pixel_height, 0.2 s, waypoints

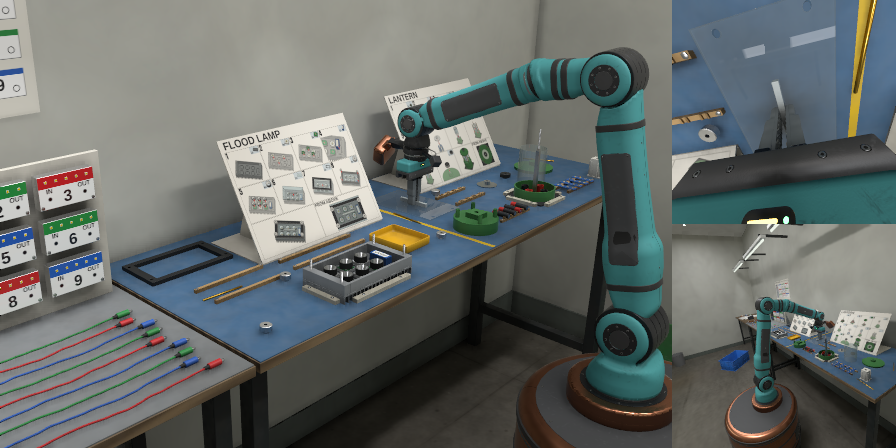R 221 713 2057, 0 100 0, -68 0 -73, 8. Base. Camera 730, 0 36 93, 100 -1 0

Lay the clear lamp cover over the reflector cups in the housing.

R413192037500500500493 B500500500
